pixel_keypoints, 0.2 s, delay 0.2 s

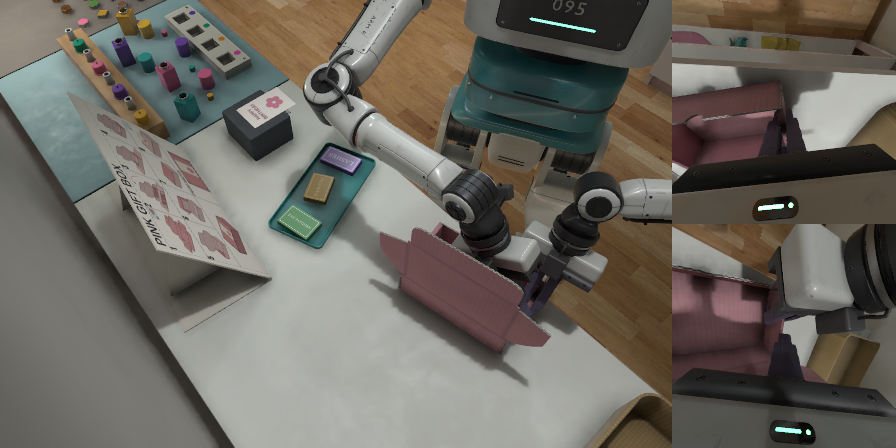R 311 149 870, 46 73 51, 64 13 -76, 0. L 335 162 929, -22 78 58, 78 49 -38, 8. Base. Camera 910, -5 -55 -84

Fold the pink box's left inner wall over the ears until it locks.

R660562511676632511688638507 L715560503690639505679628502 B500500500
